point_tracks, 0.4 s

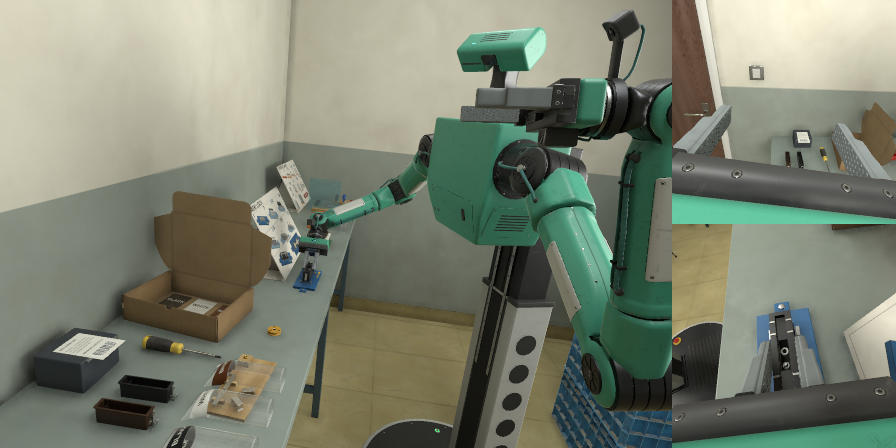R -100 160 1505, -15 78 -60, -99 -13 9, 25. L 174 -143 498, -99 -6 15, 16 -13 98, 110. Base. Camera 623, 9 -96 -27
0: (314.0, 240.1, 1.578)
1: (313.9, 267.0, 1.503)
2: (302.1, 265.4, 1.507)
10: (582.3, 108.2, 0.479)
11: (468.1, 113.4, 0.561)
12: (487.7, 96.5, 0.434)
base: (0.000, 0.000, 0.000)

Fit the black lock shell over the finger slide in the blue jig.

0: (313.9, 242.5, 1.581)
1: (310.6, 269.0, 1.507)
2: (305.3, 268.3, 1.509)
10: (582.1, 108.4, 0.479)
11: (467.9, 113.5, 0.561)
12: (487.4, 96.7, 0.434)
